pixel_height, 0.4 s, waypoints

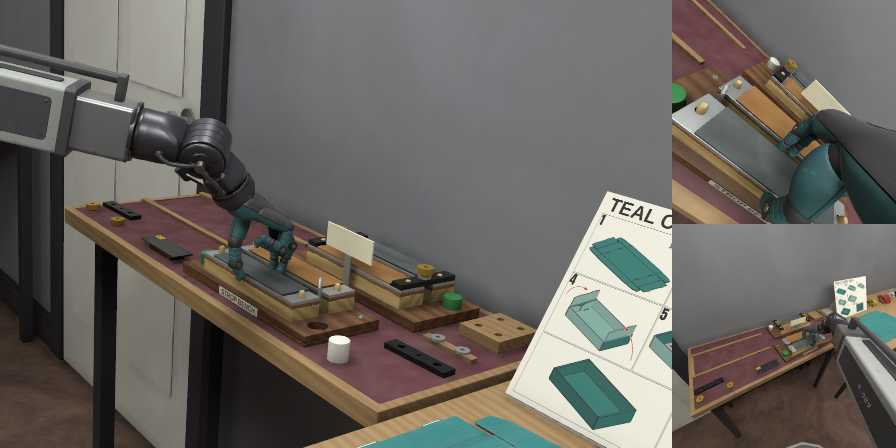R -80 469 1329, 2 100 -2, 78 -1 63, 54, tips 15 13 122, 24 81 123, 6 83 123, -8 28 65, -17 31 57. Base. Camera 527, 2 28 96, 100 -9 0

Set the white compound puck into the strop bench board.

R265260085501500500490t500504500i500494500m500495500r499503513l499501514 B500500500
